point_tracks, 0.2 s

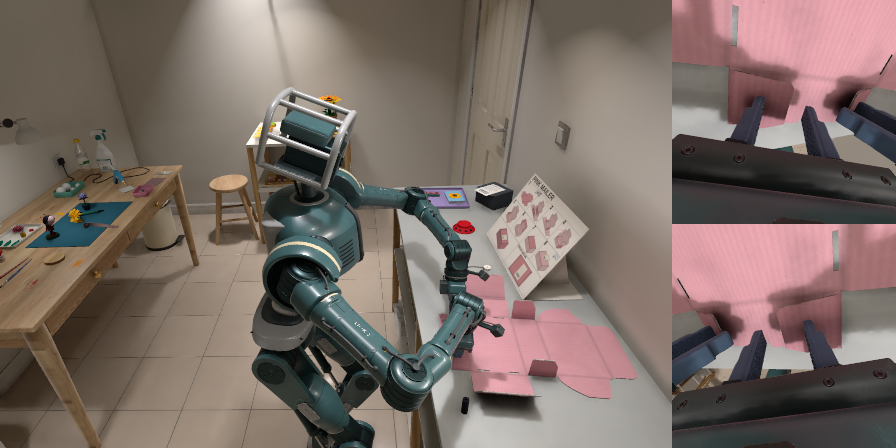R 337 335 1197, 9 65 75, -12 76 -64, 45. L 353 282 1292, -1 98 17, -15 17 -97, 45. Base. Camera 935, -5 -87 -49
0: (462.1, 323.0, 1.107)
1: (455.7, 332.9, 1.218)
2: (457.2, 354.9, 1.176)
10: (454.9, 278.6, 1.271)
11: (453.8, 321.4, 1.260)
12: (451.4, 313.1, 1.323)
base: (0.000, 0.000, 0.000)

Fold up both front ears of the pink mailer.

0: (461.7, 324.7, 1.112)
1: (455.4, 334.3, 1.223)
2: (456.9, 356.3, 1.181)
10: (454.3, 281.4, 1.273)
11: (453.7, 324.1, 1.262)
12: (451.4, 315.7, 1.325)
